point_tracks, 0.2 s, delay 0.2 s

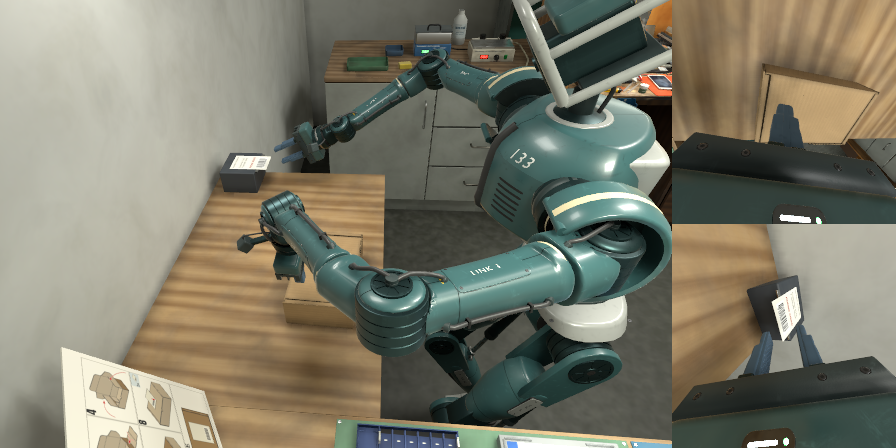R -165 -213 1330, -89 29 36, -45 -70 -55, 34. L -76 109 912, 8 62 78, 14 -78 61, 0. Base. Camera 798, -4 -76 -65
0: (315.3, 139.0, 1.287)
1: (285.6, 160.0, 1.345)
2: (276.4, 146.0, 1.315)
10: (289.6, 241.4, 0.818)
11: (299.6, 271.1, 0.918)
12: (297.8, 279.3, 0.906)
base: (0.000, 0.000, 0.000)

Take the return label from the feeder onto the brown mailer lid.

0: (313.7, 140.3, 1.288)
1: (284.1, 161.2, 1.346)
2: (274.9, 147.1, 1.317)
10: (289.7, 241.4, 0.818)
11: (299.7, 271.1, 0.918)
12: (297.9, 279.2, 0.906)
